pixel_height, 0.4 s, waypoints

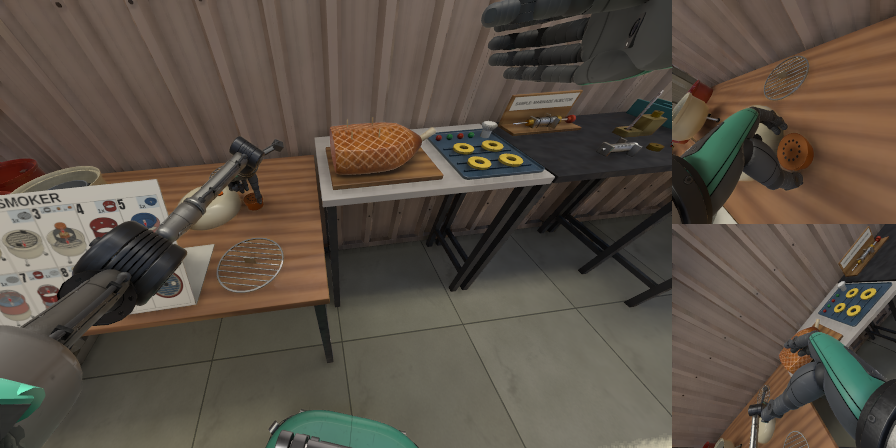R 167 26 302, -83 16 53, 55 18 81, 96, tips 15 -12 123, 21 106 124, 4 106 125, -13 107 122, -28 104 102. L -296 457 592, -2 100 1, 74 3 -67, 73, tips 15 -2 124, 24 -91 126, 7 -91 126, -10 -40 66, -22 -39 60. Base. Head 10 36. Camera 508, -2 72 70, 100 3 0

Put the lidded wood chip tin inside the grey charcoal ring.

R501023482 L252196037502500502499t500500500i500500500m500500500r500500500l500500500 B500500500
